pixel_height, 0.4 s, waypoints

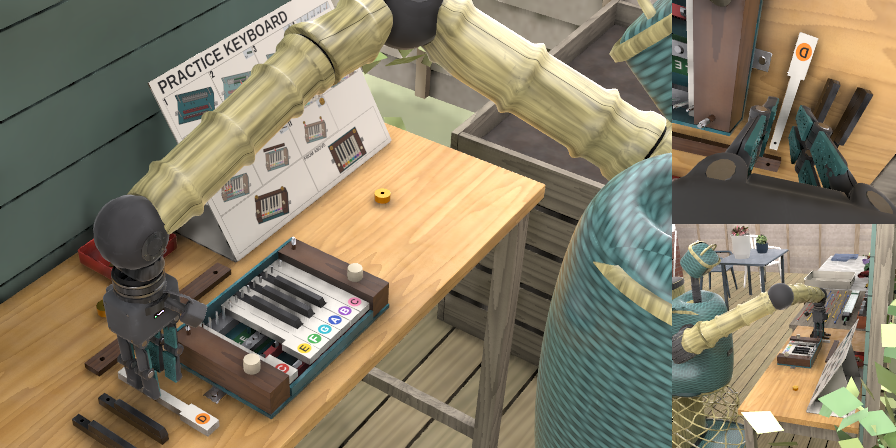R -236 1001 992, 1 100 1, -61 1 -80, 26. Camera 1049, 0 61 79, 100 0 0

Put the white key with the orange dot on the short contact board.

R154384022
